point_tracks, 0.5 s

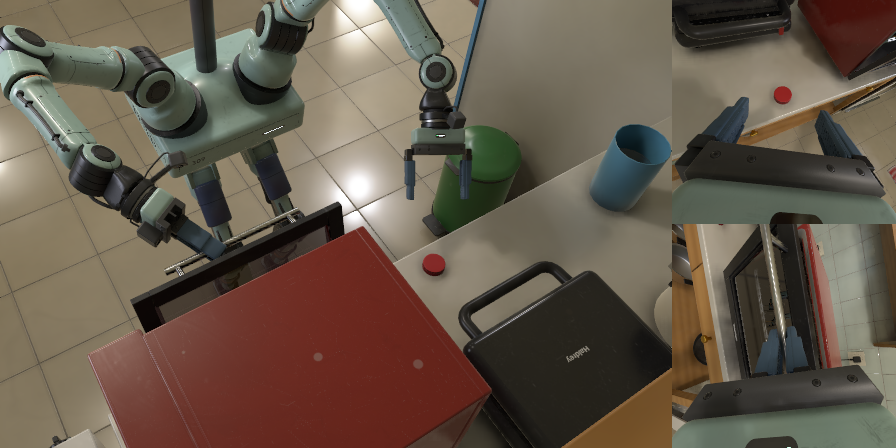R -190 43 1010, 82 57 5, 24 -26 -93, 12. L 194 -59 1226, 1 100 8, -100 1 -5, 94. Camera 1072, 3 -58 -81
0: (150.2, 207.0, 1.003)
1: (213.4, 252.5, 1.025)
2: (214.7, 248.0, 0.995)
10: (436.9, 128.9, 1.217)
11: (407.0, 192.5, 1.224)
12: (466.1, 192.0, 1.229)

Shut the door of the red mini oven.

0: (161.0, 222.1, 0.962)
1: (226.1, 269.3, 0.984)
2: (227.5, 267.4, 0.965)
10: (437.1, 129.6, 1.216)
11: (407.1, 193.2, 1.223)
12: (466.3, 192.7, 1.228)
